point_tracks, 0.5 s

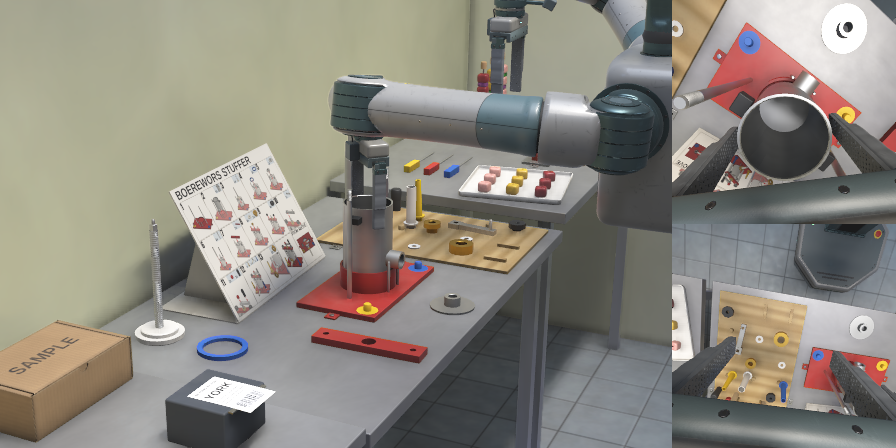R 373 -289 2395, 1 95 32, -43 29 -85, 128. L 67 -21 2304, 0 95 32, 31 30 -90, 120. Camera 884, 0 -95 -32
0: (507.8, 35.9, 2.357)
1: (515.3, 84.8, 2.458)
2: (495.0, 97.5, 2.332)
10: (367.1, 157.6, 2.266)
11: (378.2, 222.9, 2.241)
12: (356.0, 203.3, 2.367)

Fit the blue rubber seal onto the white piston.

0: (508.0, 35.8, 2.356)
1: (515.4, 84.6, 2.458)
2: (495.1, 97.3, 2.331)
10: (368.4, 135.1, 2.249)
11: (377.5, 200.8, 2.223)
12: (355.2, 182.1, 2.349)
